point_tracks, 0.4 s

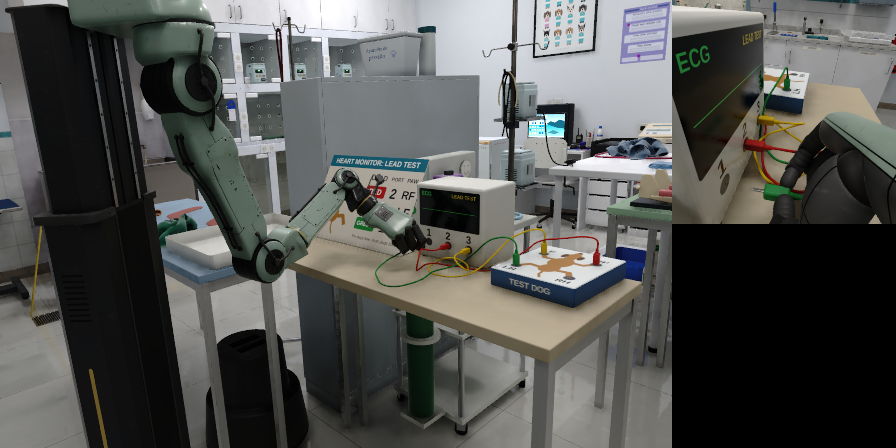R 214 69 1328, 49 74 45, 54 15 -83, 1, tips 22 42 128, 24 68 131, 8 54 76, -13 51 67. Base. Camera 436, -6 -97 -24
0: (394.4, 215.4, 1.274)
1: (411.1, 247.8, 1.336)
2: (416.2, 249.2, 1.319)
3: (0.022, 0.042, 0.128)
4: (0.024, 0.068, 0.131)
5: (0.008, 0.054, 0.076)
6: (-0.013, 0.051, 0.067)
base: (0.000, 0.000, 0.000)

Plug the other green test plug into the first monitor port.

0: (401.9, 212.9, 1.293)
1: (418.2, 245.0, 1.355)
2: (423.1, 246.4, 1.338)
3: (0.025, 0.061, 0.117)
4: (0.029, 0.048, 0.118)
